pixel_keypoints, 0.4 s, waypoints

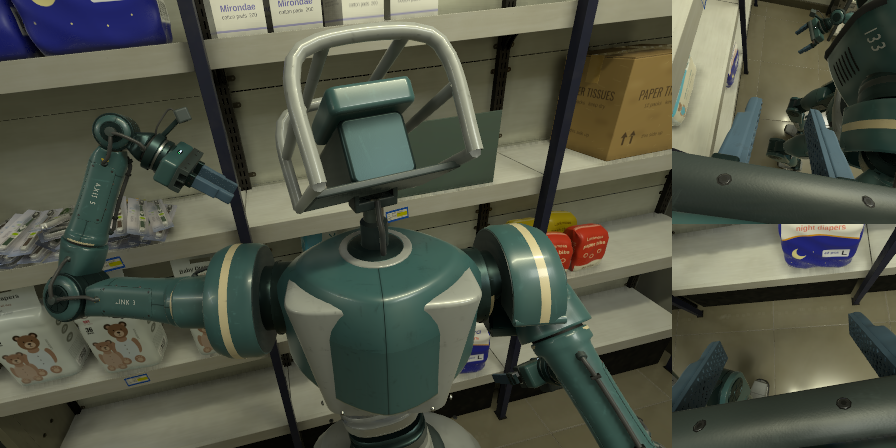R 461 372 903, -15 39 91, 94 -24 25, 110. L -209 -63 687, 82 46 34, 10 48 -87, 40. Base. Camera 1595, -9 -87 -48

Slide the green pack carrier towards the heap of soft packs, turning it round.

R711714501 L332402500389460500394441500 B530430519
